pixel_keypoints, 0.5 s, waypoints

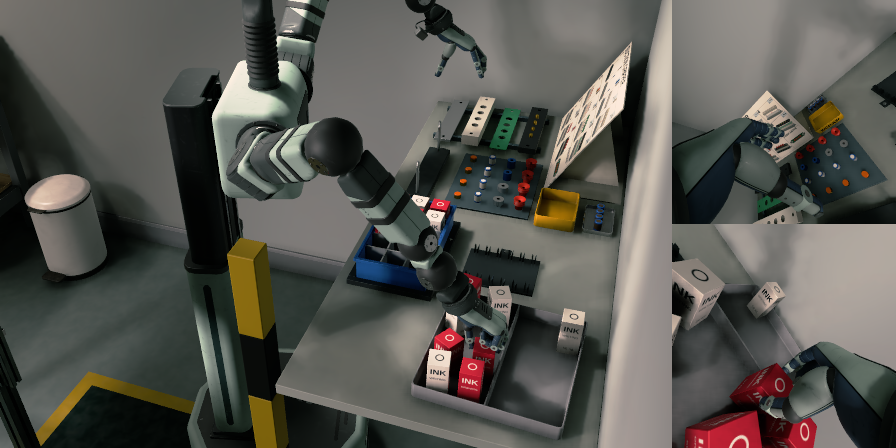R 276 226 1372, 3 81 59, 97 11 -21, 21, tips 13 16 104, 12 62 105, 6 37 56, -8 34 50. L 289 -352 1728, 3 81 58, -99 -3 10, 81, tips 13 10 103, 18 -89 104, 3 -89 105, -11 -90 102. Base. Camera 1076, -3 -81 -58

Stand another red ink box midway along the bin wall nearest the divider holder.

R656575477642648478657652479t500515497i502485497m500501497r500501497 L625200500600274500644274500 B500500500
